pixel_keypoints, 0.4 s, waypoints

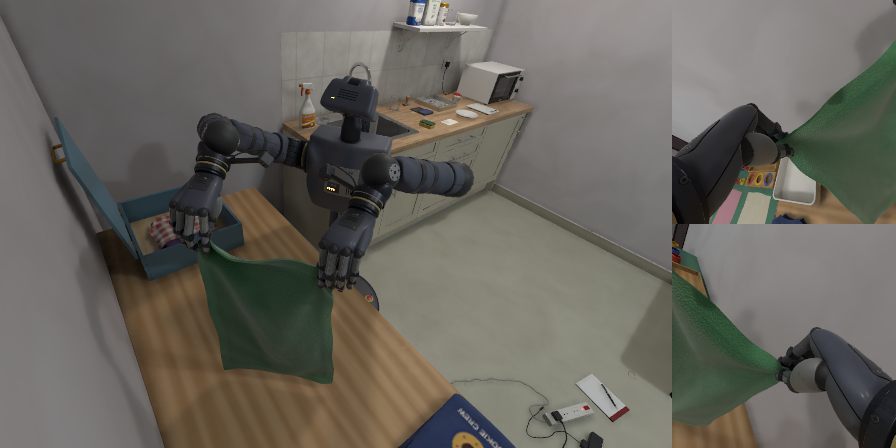R -257 41 616, -15 94 32, -6 31 -95, 0, tips 14 44 124, 22 52 126, 2 50 125, -13 47 121, -27 49 110. L -15 102 574, -21 92 33, 43 -22 88, 0, tips 15 -42 126, 22 -55 127, 4 -48 125, -13 -47 122, -28 -49 110. Base. Camera 1690, 9 -78 -62

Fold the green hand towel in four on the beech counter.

R369440500371526504364534495t507541474i496473486m502489493r500501500l500501500 L505491500t506452471i496531484m501512493r500500500l500500500 B500500500
